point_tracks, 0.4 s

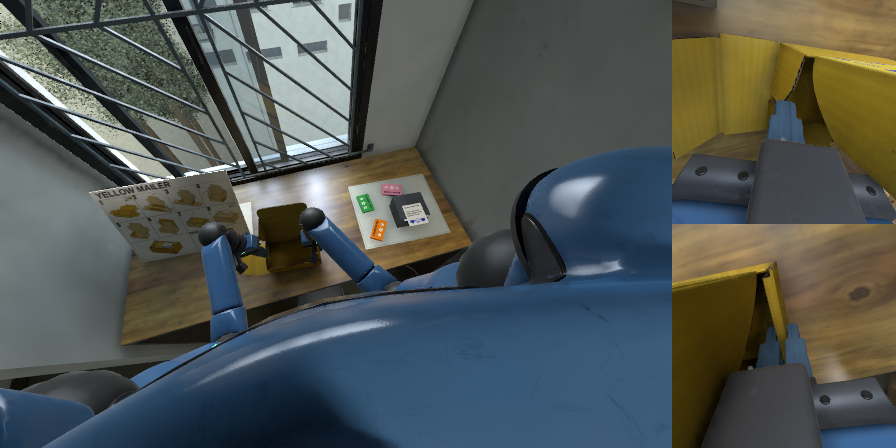R -69 87 871, 0 44 90, 98 -16 8, 9. L -265 107 849, 38 33 86, 90 -33 -28, 0. Base. Camera 865, 0 -45 -89
0: (314.3, 233.4, 0.763)
1: (312.9, 246.7, 0.870)
2: (320.6, 245.4, 0.872)
10: (239.1, 243.8, 0.746)
11: (265.5, 251.3, 0.846)
12: (261.0, 252.9, 0.852)
base: (0.000, 0.000, 0.000)

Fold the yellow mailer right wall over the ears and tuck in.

0: (314.7, 235.0, 0.780)
1: (313.7, 248.0, 0.887)
2: (320.6, 246.9, 0.889)
10: (240.6, 244.4, 0.754)
11: (267.0, 252.2, 0.854)
12: (261.6, 254.1, 0.860)
